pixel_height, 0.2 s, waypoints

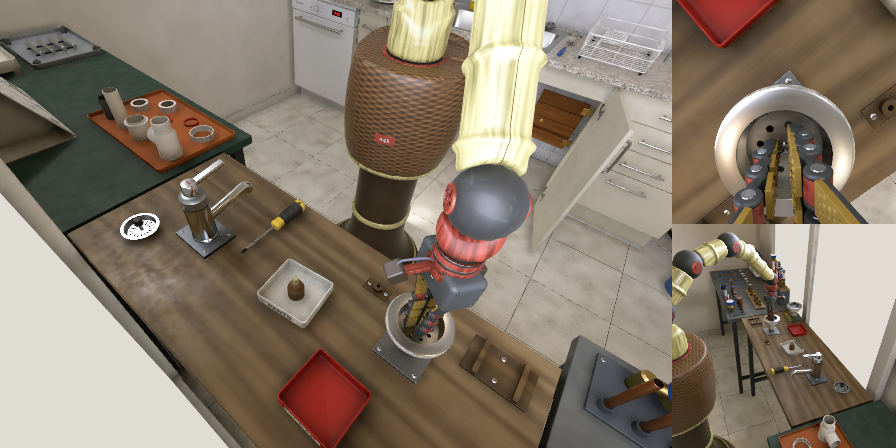R 175 512 256, 0 100 0, -23 0 97, 7. Base. Camera 621, 5 73 68, 100 -6 0

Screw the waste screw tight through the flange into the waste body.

R419321109500560499493 B500500500
